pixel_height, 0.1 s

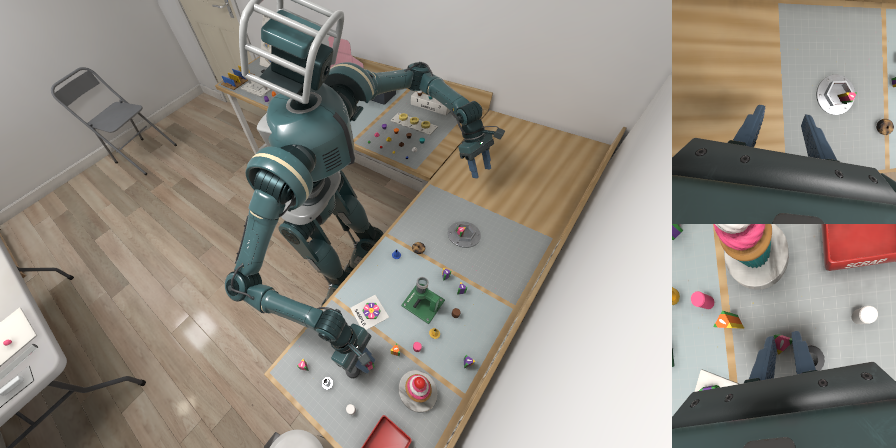R -60 976 226, 36 90 -24, -55 0 -83, 23. L 381 865 822, 26 89 -37, -82 0 -58, 52. Base. Camera 1024, -12 79 59, 99 15 0

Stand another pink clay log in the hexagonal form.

R366361062500500500495 L480169160
